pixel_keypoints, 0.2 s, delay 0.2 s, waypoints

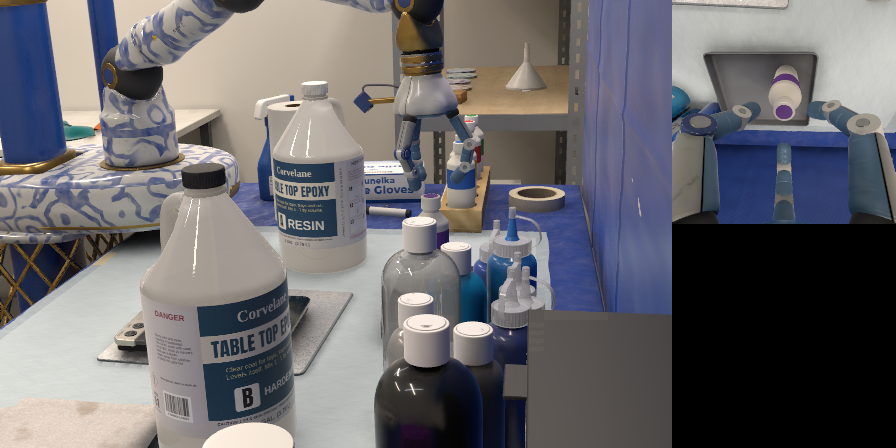R 139 -71 1272, 10 96 25, 67 -25 70, 57, tips 0 -37 147, 32 18 147, -31 18 146. Base. Camera 503, -5 -95 -29

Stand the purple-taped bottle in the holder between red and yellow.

R588338507583465514604452500t500514500i488493500m511494500 B500500500
